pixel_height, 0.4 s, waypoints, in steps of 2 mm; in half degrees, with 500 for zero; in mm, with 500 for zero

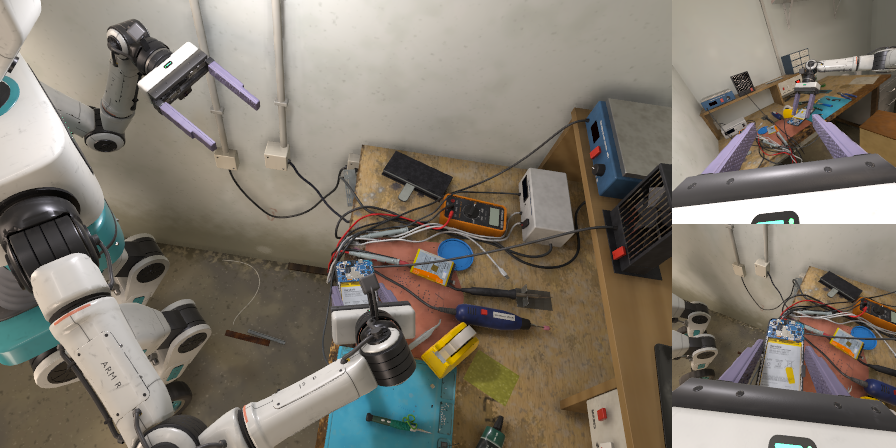R 92 815 351, -6 74 67, 99 -1 10, 76. L -152 639 603, 78 19 -59, -62 14 -77, 104. Camera 1677, 5 85 52, 100 -6 0

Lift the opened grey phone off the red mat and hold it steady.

R306264442500450501490 L238180486503502519500
